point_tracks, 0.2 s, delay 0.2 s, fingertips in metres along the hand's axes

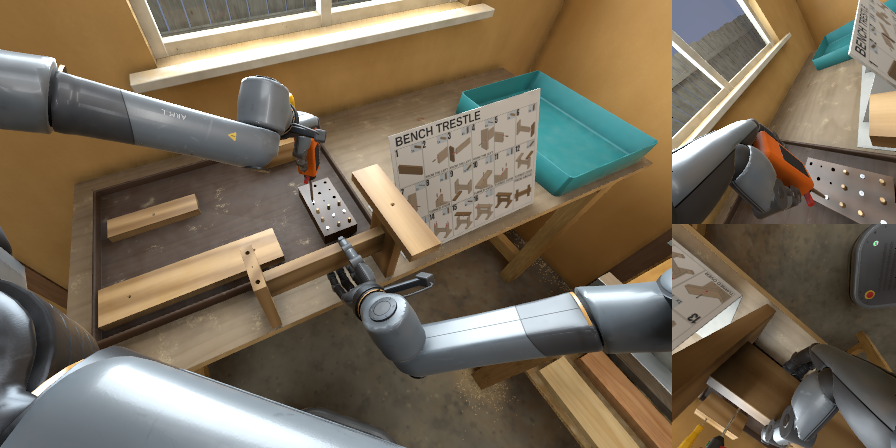R 16 65 642, -43 -72 54, 1 60 80, 63, tips 17 5 124, 27 84 125, 6 84 124, -16 85 121. L -62 -148 679, 1 57 82, -28 79 -54, 35, tips 17 -19 123, 26 -71 125, 6 -71 125, -14 -62 121. Base. Camera 1498, 0 -60 -80
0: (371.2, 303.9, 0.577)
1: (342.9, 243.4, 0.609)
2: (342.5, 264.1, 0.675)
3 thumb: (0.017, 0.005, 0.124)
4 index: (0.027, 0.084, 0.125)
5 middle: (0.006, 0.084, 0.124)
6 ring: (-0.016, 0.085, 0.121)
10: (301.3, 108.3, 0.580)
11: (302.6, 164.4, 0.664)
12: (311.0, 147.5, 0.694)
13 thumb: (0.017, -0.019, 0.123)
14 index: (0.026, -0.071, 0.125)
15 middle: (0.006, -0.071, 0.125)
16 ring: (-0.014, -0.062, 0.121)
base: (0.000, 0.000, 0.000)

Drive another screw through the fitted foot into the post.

0: (371.4, 305.4, 0.579)
1: (343.2, 247.1, 0.618)
2: (342.9, 264.1, 0.673)
3 thumb: (0.021, 0.056, 0.111)
4 index: (0.028, 0.061, 0.122)
5 middle: (0.003, 0.071, 0.122)
6 ring: (-0.020, 0.079, 0.121)
10: (302.0, 112.3, 0.587)
11: (304.4, 164.9, 0.675)
12: (310.4, 152.6, 0.697)
13 thumb: (0.023, -0.060, 0.108)
14 index: (0.023, -0.040, 0.112)
15 middle: (0.006, -0.052, 0.118)
